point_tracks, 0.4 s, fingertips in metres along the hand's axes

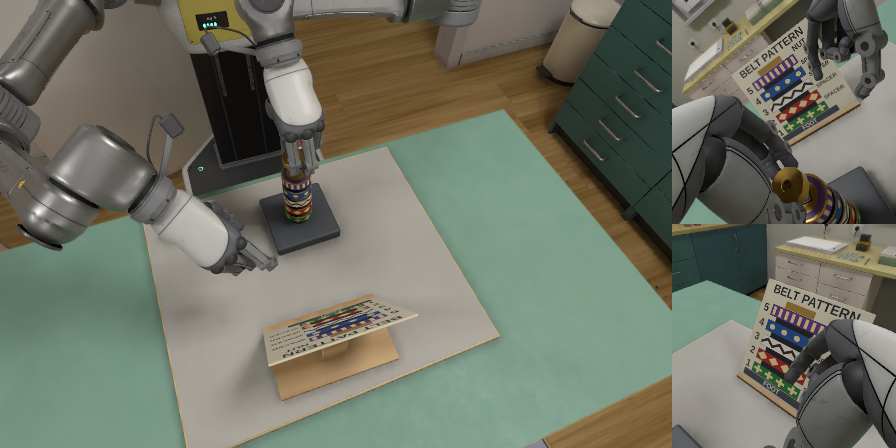R -120 27 650, 37 17 91, 64 66 -38, 43, tips 12 10 131, 16 92 132, 7 47 80, -11 43 71. L -67 -106 704, -1 53 85, -43 -77 48, 29, tips 15 -26 134, 26 -72 135, 6 -71 135, -11 -47 60. Base. Camera 1561, 3 -53 -84
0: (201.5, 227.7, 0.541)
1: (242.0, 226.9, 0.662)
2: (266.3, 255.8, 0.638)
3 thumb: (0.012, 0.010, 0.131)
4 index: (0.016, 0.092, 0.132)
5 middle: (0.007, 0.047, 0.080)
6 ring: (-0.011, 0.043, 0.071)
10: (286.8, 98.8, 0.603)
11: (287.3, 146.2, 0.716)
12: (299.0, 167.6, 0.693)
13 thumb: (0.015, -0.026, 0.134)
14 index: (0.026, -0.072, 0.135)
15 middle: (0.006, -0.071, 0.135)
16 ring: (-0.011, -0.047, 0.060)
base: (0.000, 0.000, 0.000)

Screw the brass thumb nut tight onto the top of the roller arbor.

0: (202.0, 227.3, 0.541)
1: (242.4, 226.4, 0.662)
2: (266.8, 255.5, 0.638)
10: (287.8, 105.7, 0.614)
11: (289.8, 154.8, 0.724)
12: (297.9, 169.5, 0.707)
13 thumb: (0.016, -0.051, 0.126)
14 index: (0.024, -0.058, 0.131)
15 middle: (0.007, -0.059, 0.131)
16 ring: (-0.011, -0.046, 0.060)
